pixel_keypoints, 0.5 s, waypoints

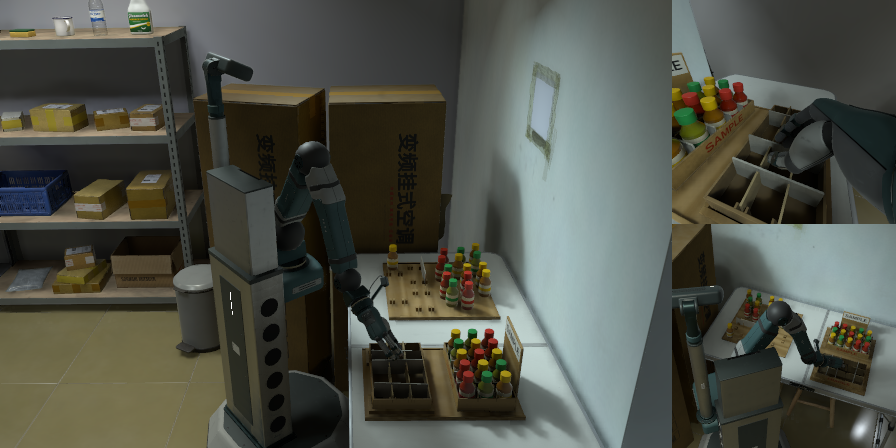R 168 344 1622, 62 74 25, -4 35 -94, 18, tips 16 30 125, 21 63 125, 5 63 125. Base. Camera 1063, -2 -91 -41

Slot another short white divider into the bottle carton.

R534644502560683504561697500t500500500i500500500m500501500 B500500500
